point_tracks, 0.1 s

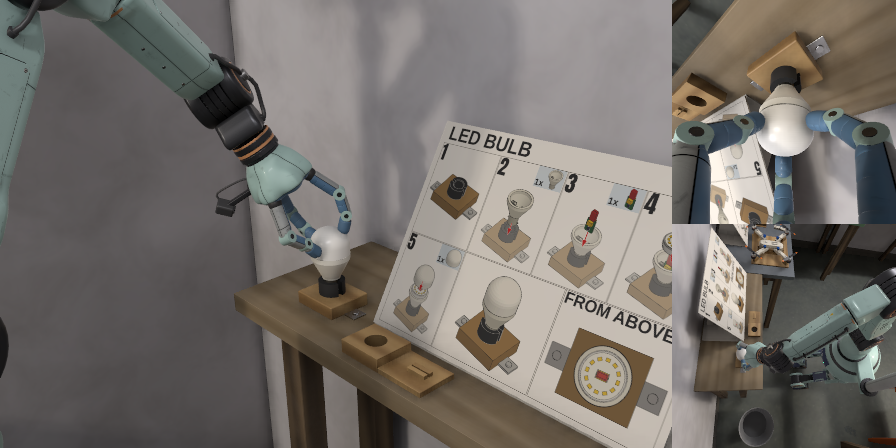R -20 19 1071, 55 77 32, 39 -58 72, 45, tips 0 -29 145, 27 16 145, -28 16 146. Camera 520, -5 -93 -37
0: (273.3, 170.1, 1.032)
1: (312.1, 249.6, 1.047)
2: (330.3, 222.9, 1.094)
3: (0.000, -0.029, 0.145)
4: (0.027, 0.016, 0.145)
5: (-0.028, 0.016, 0.146)

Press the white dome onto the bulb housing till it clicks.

0: (273.2, 168.3, 1.031)
1: (314.0, 244.8, 1.052)
2: (328.0, 224.4, 1.088)
3: (0.000, -0.009, 0.137)
4: (0.002, 0.002, 0.133)
5: (-0.002, 0.001, 0.133)
